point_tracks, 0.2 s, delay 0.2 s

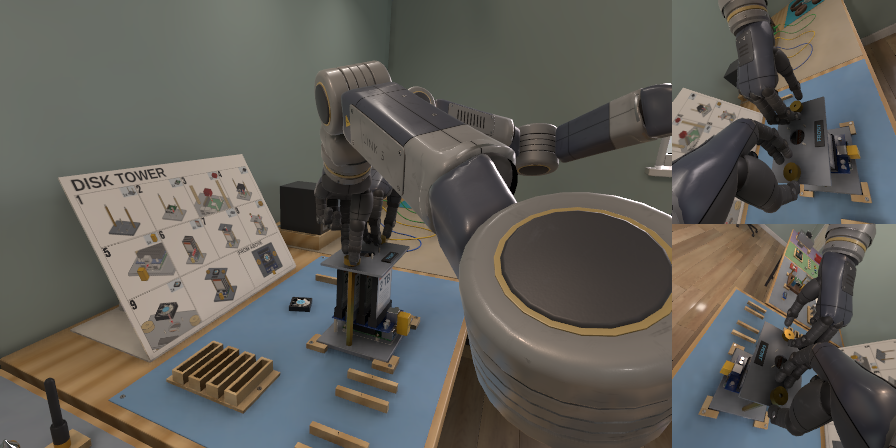R 76 17 671, -2 96 27, -61 21 -76, 30, tips 15 25 125, 24 69 125, 6 69 126, -10 40 66, -22 39 60. L 25 37 570, -2 96 27, 4 27 -96, 29, tips 15 -24 124, 24 -69 125, 6 -69 126, -10 -40 66, -21 -39 59. Base. Camera 362, 2 -96 -27
0: (382.6, 163.4, 0.638)
1: (386.4, 229.8, 0.689)
2: (371.3, 236.2, 0.652)
3: (0.015, 0.025, 0.125)
4: (0.024, 0.069, 0.125)
5: (0.006, 0.069, 0.126)
6: (-0.010, 0.040, 0.066)
7: (-0.022, 0.039, 0.060)
10: (354.4, 166.6, 0.538)
11: (353.3, 254.2, 0.546)
12: (350.6, 242.9, 0.594)
13: (0.015, -0.024, 0.124)
14: (0.024, -0.069, 0.125)
15: (0.006, -0.069, 0.126)
16: (-0.010, -0.040, 0.066)
17: (-0.021, -0.039, 0.059)
base: (0.000, 0.000, 0.000)

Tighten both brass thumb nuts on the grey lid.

0: (382.4, 164.1, 0.639)
1: (386.1, 230.3, 0.690)
2: (371.1, 236.7, 0.653)
3: (0.015, 0.024, 0.124)
4: (0.024, 0.068, 0.125)
7: (-0.021, 0.039, 0.060)
10: (354.2, 173.2, 0.540)
11: (353.0, 260.2, 0.549)
12: (350.4, 248.6, 0.596)
13: (0.015, -0.025, 0.124)
15: (0.006, -0.069, 0.125)
16: (-0.010, -0.041, 0.065)
